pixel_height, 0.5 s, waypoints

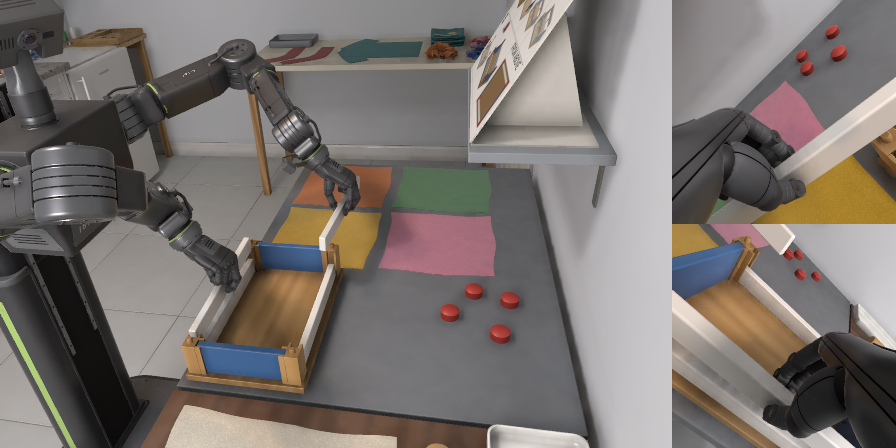R -263 628 825, -3 100 1, 98 3 -22, 9, tips 13 26 104, 21 47 105, 5 48 105, -8 36 47, -18 35 43. L -28 587 1023, 0 100 -1, -98 1 21, 9, tips 13 -26 105, 21 -47 106, 5 -49 105, -8 -36 47, -18 -35 43. Base. Camera 713, -4 52 85, 100 7 0

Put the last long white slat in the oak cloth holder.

R224285084499500497491t502517494i497489495m499492497r500499501l500500500 L342208126500500500491t504481493i496514494m499505498r500501501l500501501
